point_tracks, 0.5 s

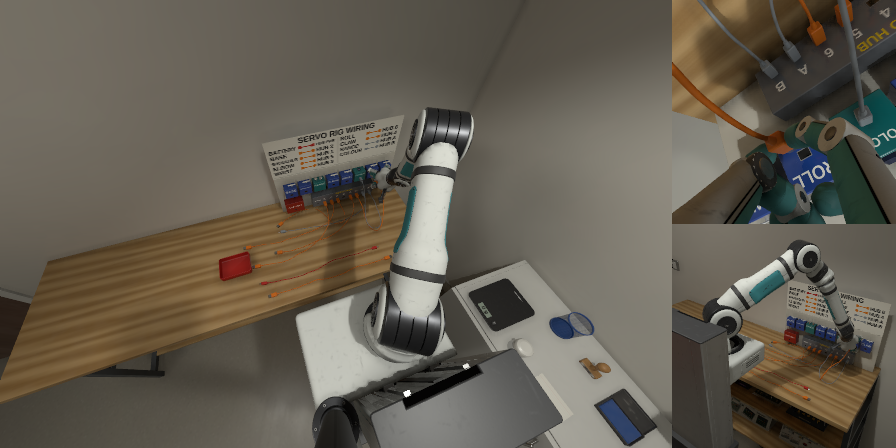R 199 -202 1093, -23 -8 97, -25 -96 -14, 38, tips 0 28 100, 13 -4 146, 16 22 108, -15 20 107, -14 -4 147. Camera 950, 0 -56 -83
0: (387.8, 178.2, 0.976)
1: (377.8, 186.9, 1.097)
2: (375.1, 175.0, 1.089)
3: (0.000, 0.028, 0.100)
4: (0.013, -0.004, 0.146)
5: (0.016, 0.022, 0.108)
6: (-0.015, 0.020, 0.107)
7: (-0.014, -0.004, 0.147)

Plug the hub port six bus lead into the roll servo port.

0: (385.5, 176.8, 0.995)
1: (376.2, 185.4, 1.116)
2: (373.5, 173.7, 1.108)
4: (0.008, -0.004, 0.143)
6: (-0.015, 0.021, 0.107)
7: (-0.008, -0.003, 0.144)
